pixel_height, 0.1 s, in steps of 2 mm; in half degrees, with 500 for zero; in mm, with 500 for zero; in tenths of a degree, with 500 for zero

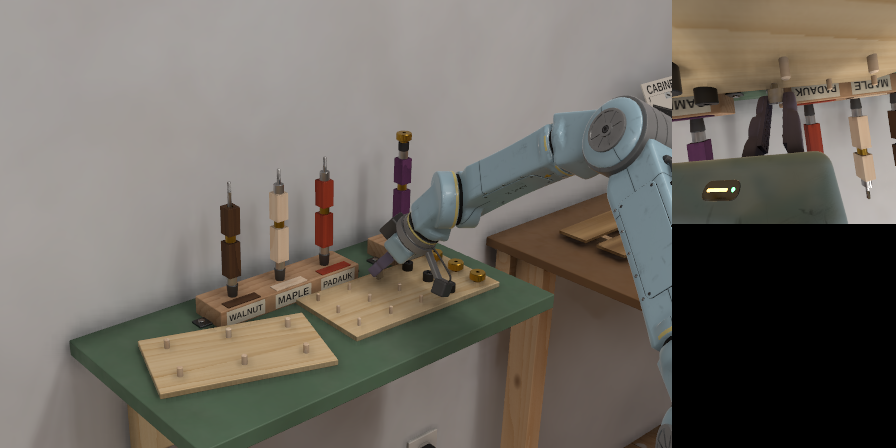R 75 685 1451, -56 75 35, -51 1 -86, 14. Base. Camera 1598, 0 39 92, 100 -1 0

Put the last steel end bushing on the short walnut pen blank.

R377255468500500500494 B500500500
